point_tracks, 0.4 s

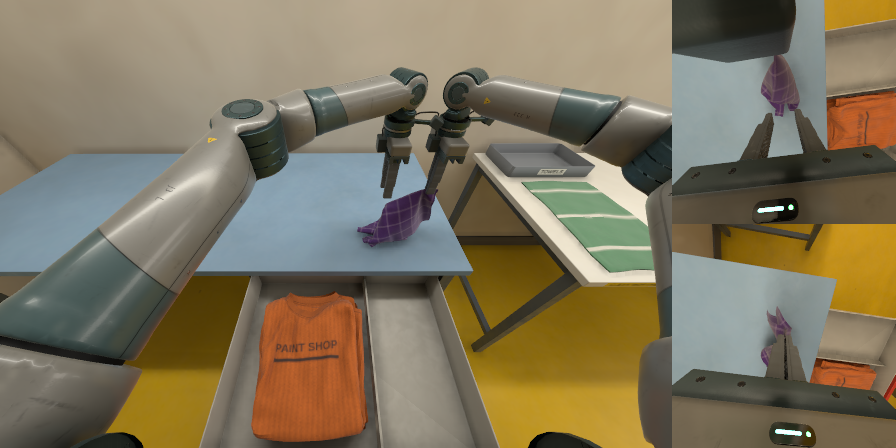R 277 -104 659, 1 71 71, 0 71 -71, 2. L 148 -103 659, 0 70 71, 0 71 -70, 40. Base. Head 0 45. Camera 1422, 0 -70 -71
0: (442.9, 149.5, 0.574)
1: (428.2, 185.6, 0.667)
2: (430.4, 190.0, 0.651)
10: (392.6, 149.7, 0.574)
11: (386.9, 194.2, 0.638)
12: (383.7, 182.0, 0.680)
base: (0.000, 0.000, 0.000)
head: (-0.001, 0.784)

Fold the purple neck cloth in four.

0: (444.2, 146.7, 0.567)
1: (429.0, 183.5, 0.659)
2: (431.2, 187.6, 0.645)
10: (389.2, 145.6, 0.563)
11: (384.2, 191.3, 0.627)
12: (380.3, 179.0, 0.669)
